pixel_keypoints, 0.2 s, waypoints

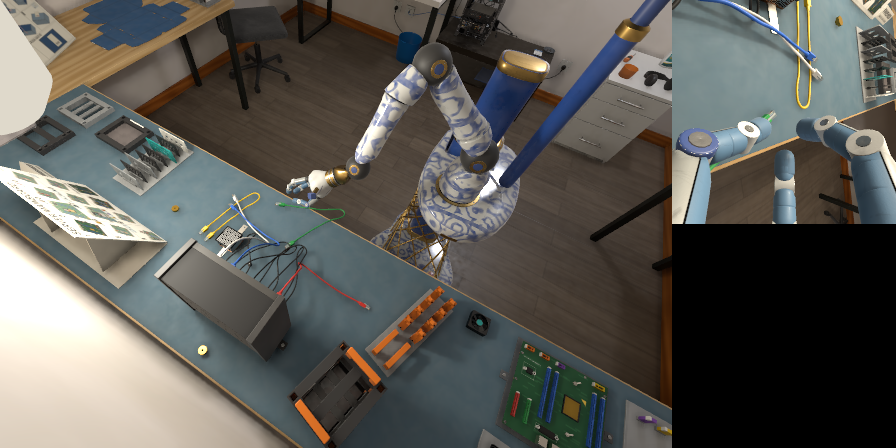R -141 -103 1052, -82 26 50, -27 -96 6, 25, tips 0 -21 147, 17 10 147, -17 11 147. Base. Camera 953, 7 -52 -85

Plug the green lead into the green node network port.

R482441532457468531454445534t500499500i500500500m499500500 B500500500
